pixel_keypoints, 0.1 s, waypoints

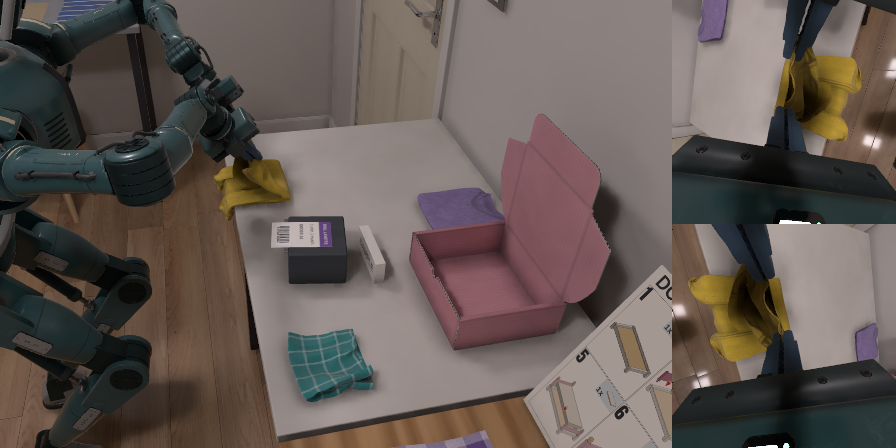R -175 -146 1354, 43 36 83, 81 -55 -18, 3. L -206 -203 1416, 58 74 33, -81 55 18, 2. Base. Camera 830, 3 -79 -61

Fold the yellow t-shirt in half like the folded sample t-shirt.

R397344496421393497433382497 L384286495414356495419350496 B500500500
